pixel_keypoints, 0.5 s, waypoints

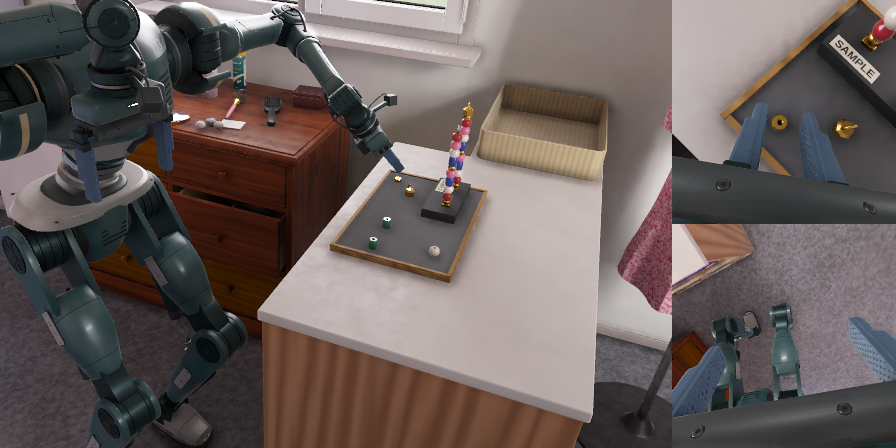R -278 -66 819, -5 85 52, -57 40 -72, 110. L 145 -146 1456, 60 61 52, 20 51 -84, 29. Base. Camera 685, 5 -85 -52

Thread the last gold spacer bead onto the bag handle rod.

R284299500 L534377513564434513558421513 B500500500
